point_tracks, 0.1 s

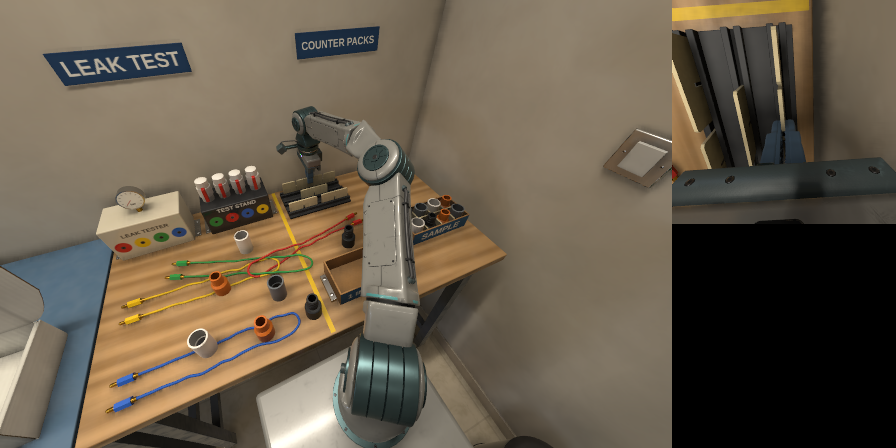R -97 -165 925, -4 64 77, -41 -71 57, 3. Base. Head -26 46. Camera 608, 0 -70 -72
0: (307.1, 149.7, 0.832)
1: (309.7, 179.9, 0.918)
2: (307.5, 176.0, 0.931)
base: (0.000, 0.000, 0.000)
head: (-0.449, 0.800)

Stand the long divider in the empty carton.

0: (308.1, 141.9, 0.793)
1: (310.6, 173.9, 0.880)
2: (308.6, 170.5, 0.891)
head: (-0.451, 0.800)
